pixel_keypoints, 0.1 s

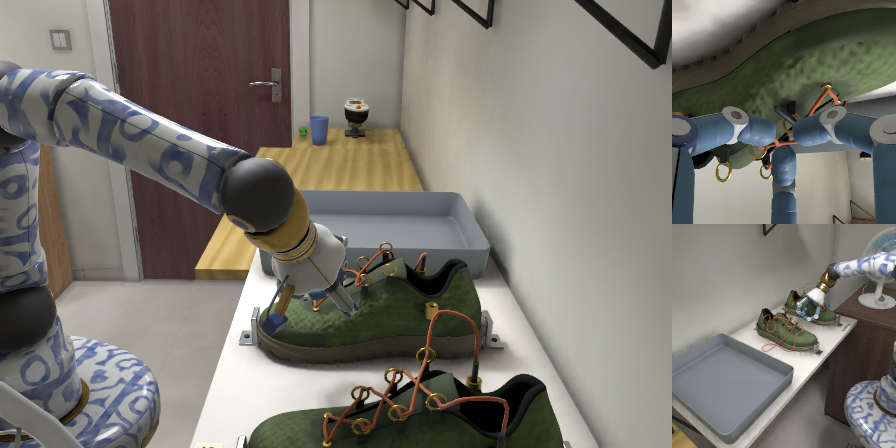R -3 93 782, 30 49 82, -58 -59 56, 15, tips 0 -15 132, 14 8 132, -13 7 133. Base. Camera 1567, 1 -93 -37

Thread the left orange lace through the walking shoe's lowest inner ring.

R464563491502619500492594495t500500500i499500500m500500500 B500500500
